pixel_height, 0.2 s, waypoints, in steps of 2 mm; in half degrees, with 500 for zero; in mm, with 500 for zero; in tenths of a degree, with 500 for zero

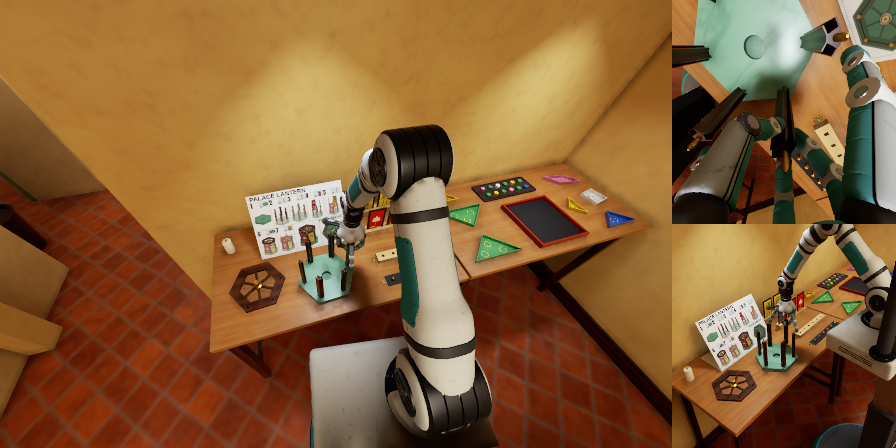R 55 798 555, 0 100 0, 95 0 32, 8, tips 0 -11 146, 89 -29 145, 7 10 146, -7 10 146, -89 -29 145. Base. Camera 1816, 0 76 64, 100 0 0

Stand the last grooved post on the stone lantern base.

R349248504500500500492t500521485i500500500m488484487r513482486l500500500 B500500500
